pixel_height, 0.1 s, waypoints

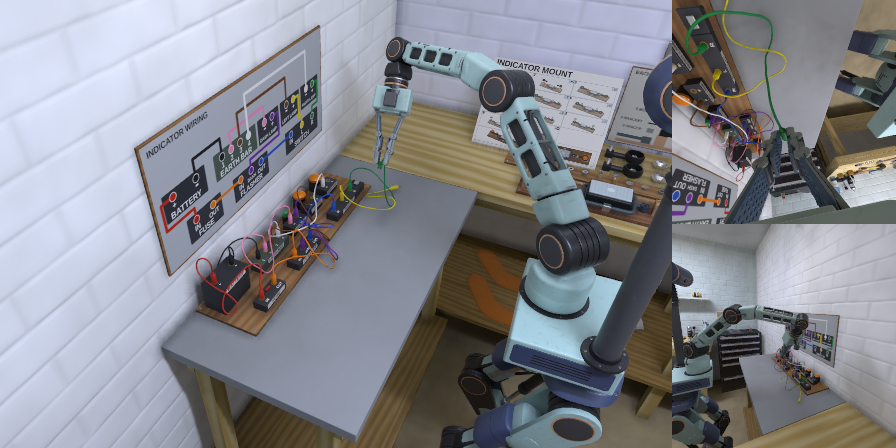R 124 777 1234, -19 79 -58, 95 0 -30, 11. Base. Camera 1009, 0 63 77, 100 0 0

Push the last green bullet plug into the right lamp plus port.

R382148251499499500489 B500499500
